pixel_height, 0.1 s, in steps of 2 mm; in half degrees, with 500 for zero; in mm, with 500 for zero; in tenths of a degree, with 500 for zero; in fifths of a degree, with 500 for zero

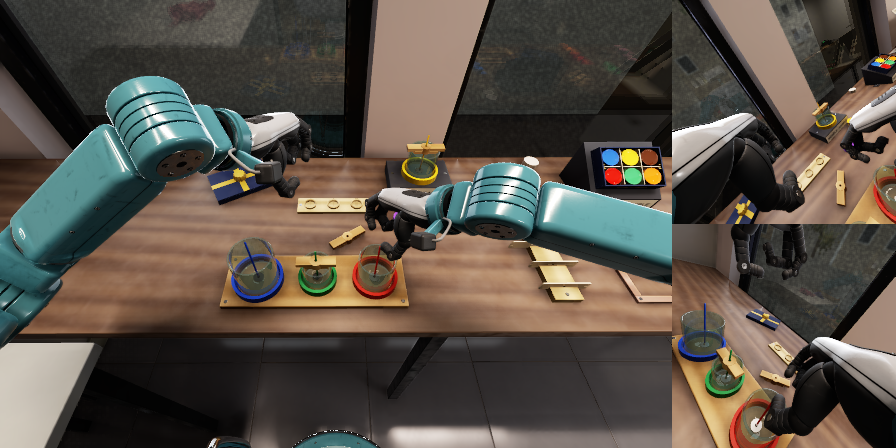R 69 423 307, -31 95 -7, -39 -5 92, 17, tips 16 24 107, 17 69 108, 6 43 74. L -52 315 354, 29 94 15, -28 23 -93, 19, tips 17 -23 106, 17 -71 108, 6 -44 74. Base. Head 0 51. Camera 1394, 0 78 63, 100 0 0

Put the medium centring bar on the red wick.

R366220487497489499501t500499500i500501500m499500501 L301173539t500500500i500500500m500500500 B500500500
